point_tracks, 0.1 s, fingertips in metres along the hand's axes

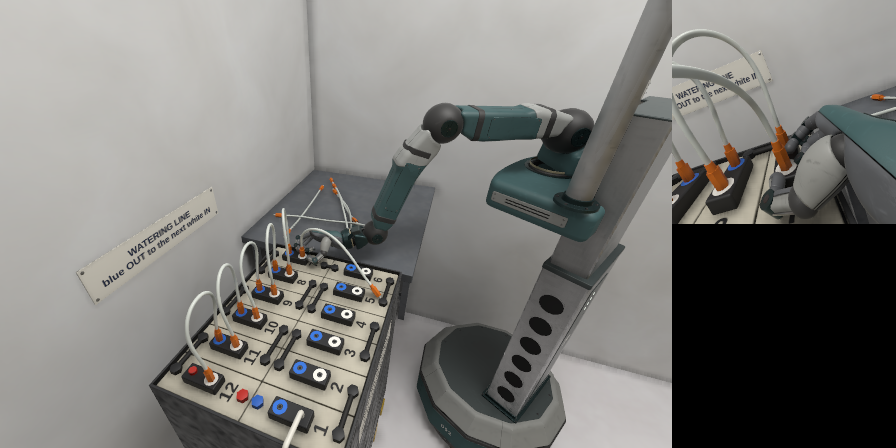R -105 97 949, -68 67 -30, -71 -51 49, 17, tips 17 24 107, 17 69 107, 6 44 74. Base. Camera 1479, -1 -84 -54
0: (327.7, 228.5, 0.985)
1: (304.1, 259.0, 0.940)
2: (295.9, 252.0, 0.958)
3 thumb: (0.017, 0.024, 0.107)
4 index: (0.017, 0.069, 0.107)
5 middle: (0.006, 0.044, 0.074)
base: (0.000, 0.000, 0.000)

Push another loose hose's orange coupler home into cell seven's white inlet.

0: (334.9, 224.2, 0.987)
1: (312.4, 254.8, 0.940)
2: (304.0, 248.6, 0.961)
3 thumb: (0.016, 0.023, 0.107)
4 index: (0.017, 0.068, 0.107)
5 middle: (0.006, 0.044, 0.076)
